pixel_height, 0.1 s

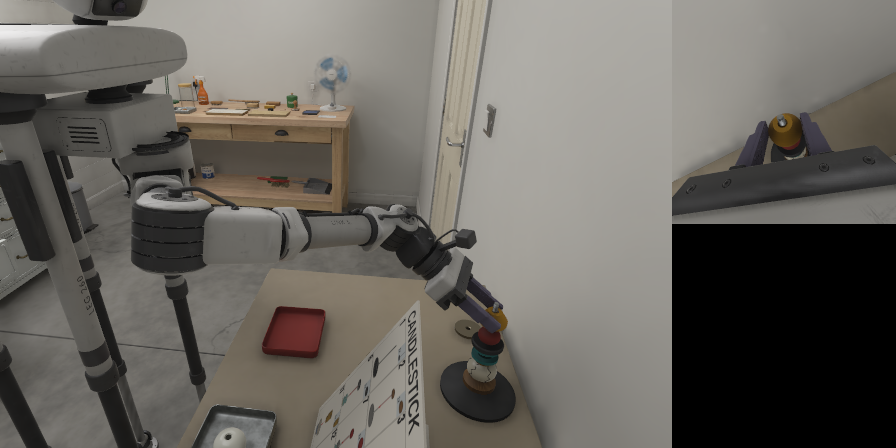R 269 434 532, 75 57 -34, -41 -1 -91, 45. Base. Camera 617, 0 44 90, 100 0 0

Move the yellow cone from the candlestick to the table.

R496297218500500500490 B500500500
